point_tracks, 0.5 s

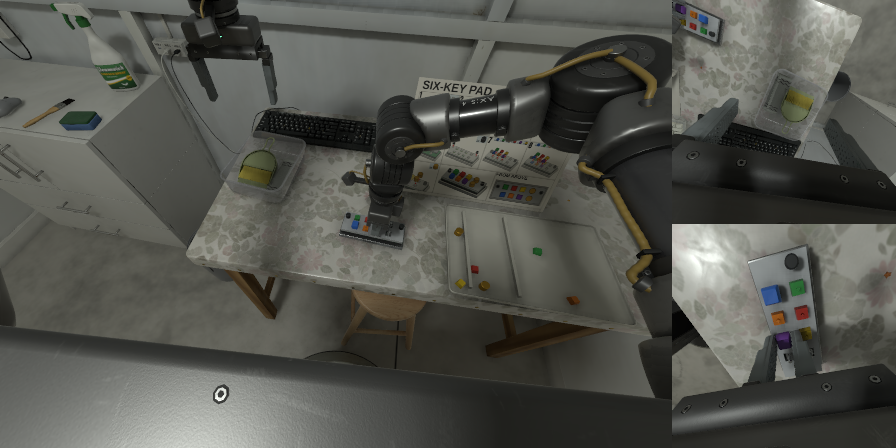R 103 7 653, 0 56 83, 26 -80 54, 20. L -181 -250 500, 0 56 83, -100 -8 6, 110. Base. Camera 600, 0 -56 -83
0: (382.8, 194.7, 0.554)
1: (374.2, 232.1, 0.643)
2: (377.0, 219.5, 0.664)
10: (218.3, 18.5, 0.401)
11: (209.0, 92.0, 0.504)
12: (274.5, 95.7, 0.497)
base: (0.000, 0.000, 0.000)

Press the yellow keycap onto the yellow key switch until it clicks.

0: (393.5, 189.0, 0.522)
1: (382.4, 229.1, 0.611)
2: (385.9, 216.1, 0.632)
10: (218.3, 18.5, 0.401)
11: (209.0, 92.1, 0.504)
12: (274.5, 95.7, 0.497)
